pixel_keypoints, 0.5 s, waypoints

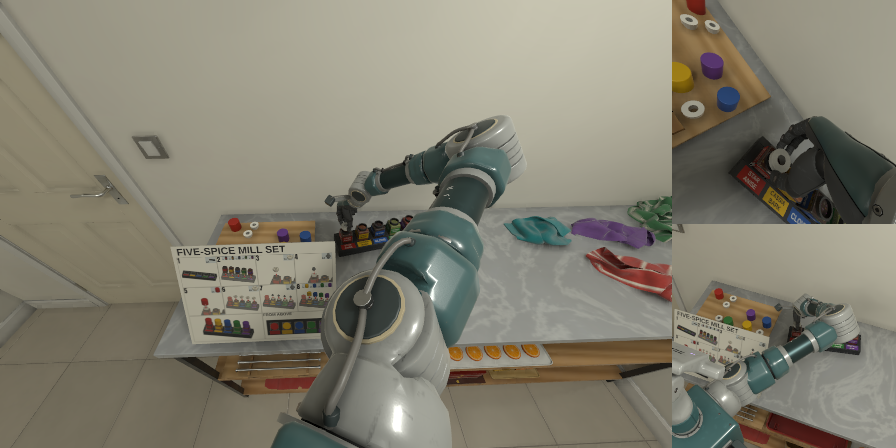R 38 3 837, 6 81 58, -39 -51 76, 29, tips 15 24 124, 24 68 125, 6 68 125, -10 43 56, -22 42 51. Base. Head -70 45. Camera 709, 0 -71 -71

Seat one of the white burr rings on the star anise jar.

R508457507511503514506496500t501510497i499494499m500494498r500500500l500500500 B500500500 E500500
